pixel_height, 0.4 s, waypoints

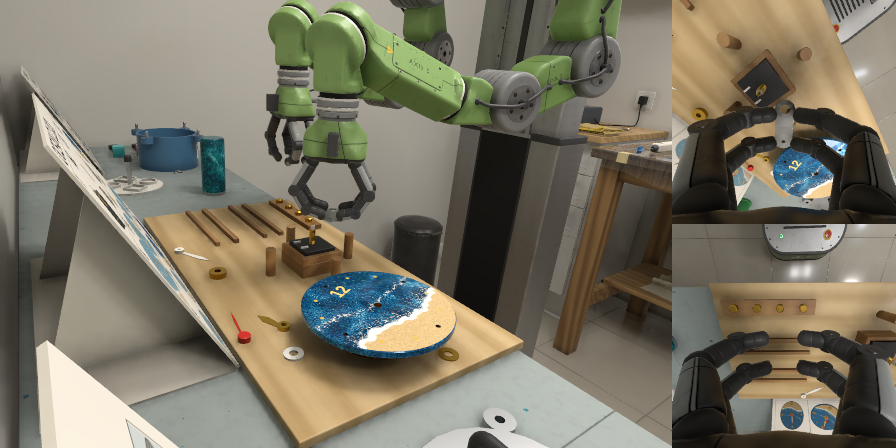R -78 204 890, 0 100 0, 56 0 -83, 27, tips 18 -22 131, 18 21 131, -18 21 131, -18 -21 131. L 6 230 653, 0 100 0, 100 0 -8, 15, tips 18 16 130, 18 -15 130, -18 -15 130, -18 15 130. Base. Camera 340, 2 35 94, 100 -6 0

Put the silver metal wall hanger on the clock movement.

R290163136500500500499t500500500i500500500m500500500r500500500 L310216106499567501485t500497499i500504498m500505498r500495498 B500500500
